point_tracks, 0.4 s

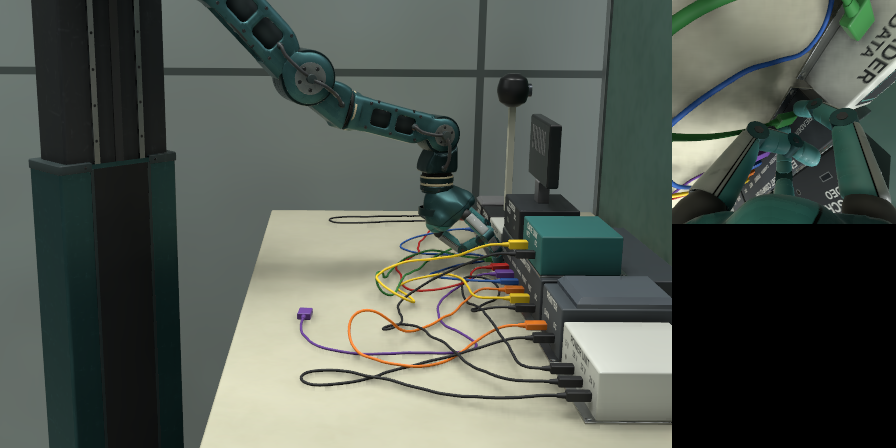R 275 60 1722, 65 75 8, 75 -63 -20, 33, tips 0 30 107, 19 11 152, -19 11 153. Base. Camera 480, 1 -97 -23
0: (445.3, 205.9, 1.712)
1: (476.9, 265.6, 1.727)
2: (499.9, 247.3, 1.717)
3: (0.000, 0.030, 0.107)
4: (0.019, 0.011, 0.152)
5: (-0.019, 0.011, 0.153)
base: (0.000, 0.000, 0.000)

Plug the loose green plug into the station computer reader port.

0: (442.4, 207.4, 1.702)
1: (473.1, 267.0, 1.723)
2: (496.0, 249.0, 1.715)
4: (0.018, 0.010, 0.152)
5: (-0.019, 0.011, 0.152)
